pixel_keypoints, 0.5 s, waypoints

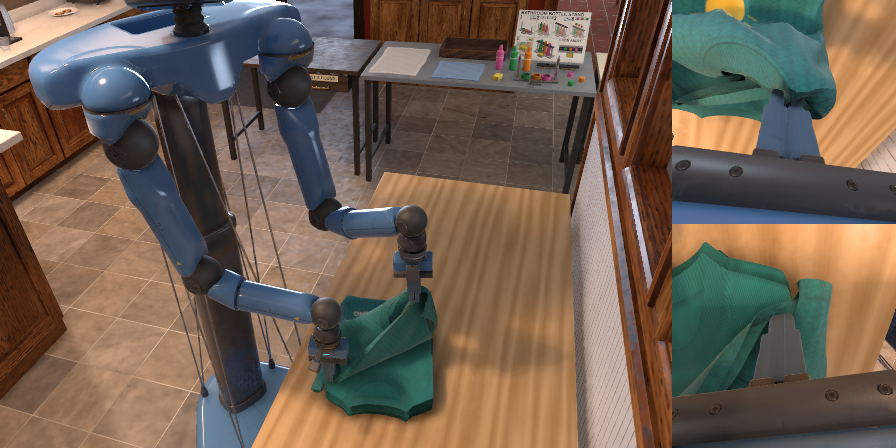R -15 393 1443, 4 81 58, -99 -6 15, 0. L 201 183 1419, 10 85 51, 98 -1 -19, 4. Base. Camera 2034, -4 -81 -58

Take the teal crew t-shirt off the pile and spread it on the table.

R491677501 L576538514585596512572595513 B500500500
